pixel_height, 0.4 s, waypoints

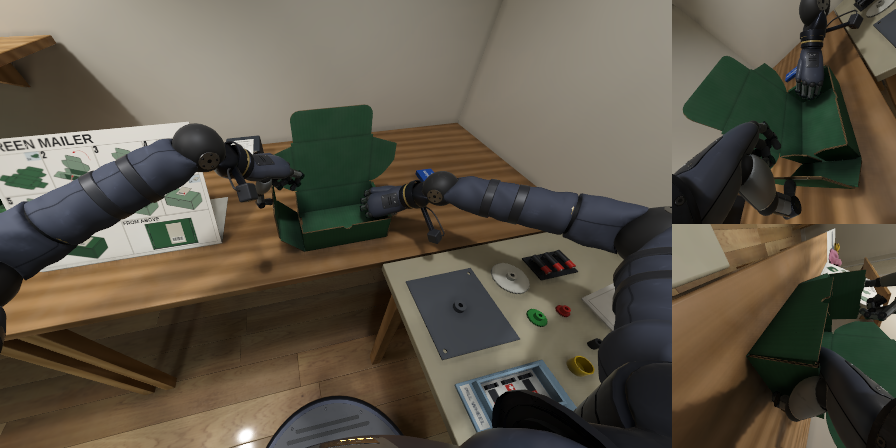R 114 494 508, -3 75 66, -99 8 -15, 7, tips 17 35 124, 21 57 124, 4 58 124, -12 59 121, -27 60 109. L -130 382 441, -3 98 21, -77 11 -63, 31, tips 17 -15 108, 16 -79 109, 6 -44 75, -10 -40 66, -22 -39 59. Base. Head -11 47. Camera 514, 0 73 68, 100 0 0

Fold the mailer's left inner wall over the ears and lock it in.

R375213007502500498493t500509497i500498500m500500500r500502500l500500500 L248212096500500499499t500500501i500500500m500500500r500500500l500500500 B500500500
